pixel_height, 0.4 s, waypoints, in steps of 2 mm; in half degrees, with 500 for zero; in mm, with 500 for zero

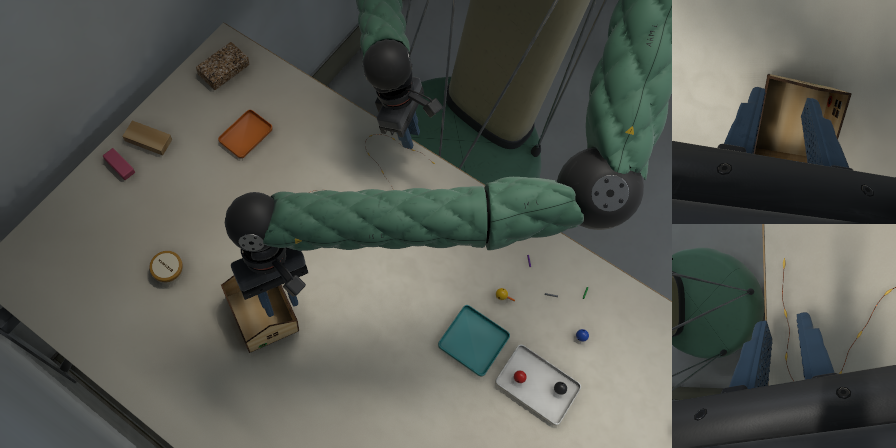R 154 1264 767, 28 95 -13, -41 0 -91, 24. L -90 1188 391, 13 95 -30, -91 0 -42, 34. Camera 2114, 0 91 41, 100 0 0

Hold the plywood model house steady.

R409135425 L280283447500500500500
